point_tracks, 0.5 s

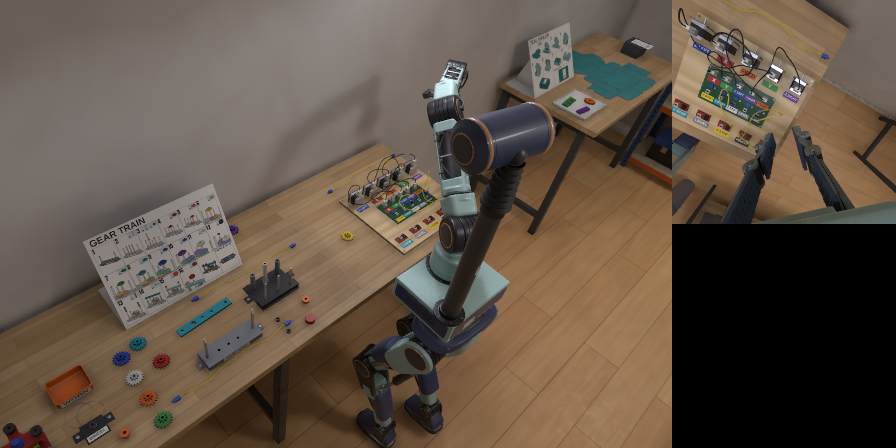R 398 -334 1993, -6 71 70, 7 -70 71, 32. Base. Camera 1384, 9 -70 -71
0: (444.8, 109.4, 1.909)
1: (438.7, 140.2, 1.974)
2: (437.7, 132.4, 2.011)
base: (0.000, 0.000, 0.000)

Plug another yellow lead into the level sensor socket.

0: (444.8, 109.3, 1.908)
1: (438.7, 140.2, 1.974)
2: (437.7, 132.4, 2.011)
base: (0.047, -0.027, 0.000)
